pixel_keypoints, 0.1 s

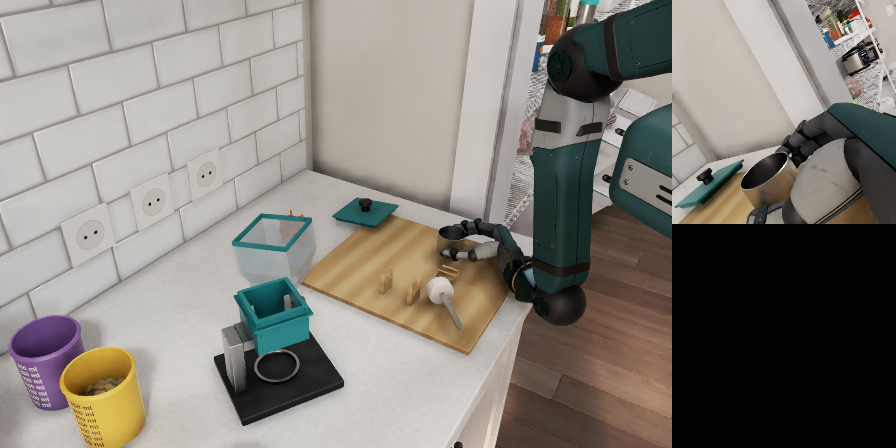R 221 30 1056, -83 -5 55, 47 -58 66, 51, tips 15 9 125, 21 77 125, 4 74 125. Base. Camera 613, 0 -85 -52

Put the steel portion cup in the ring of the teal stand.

R682529500612539502623506498t500501500i500501500m500499500 B500500500
